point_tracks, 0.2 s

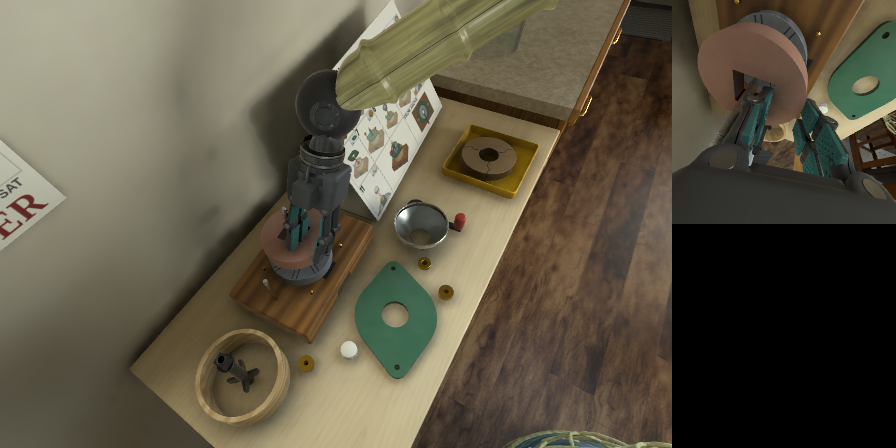R -43 29 614, -15 79 59, 88 38 -30, 38. Camera 675, -12 -57 -82
0: (317.9, 178.0, 0.543)
1: (294.9, 233.3, 0.623)
2: (324.5, 246.9, 0.606)

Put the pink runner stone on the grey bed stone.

0: (321.0, 190.9, 0.569)
1: (300.9, 243.4, 0.646)
2: (323.4, 254.1, 0.633)
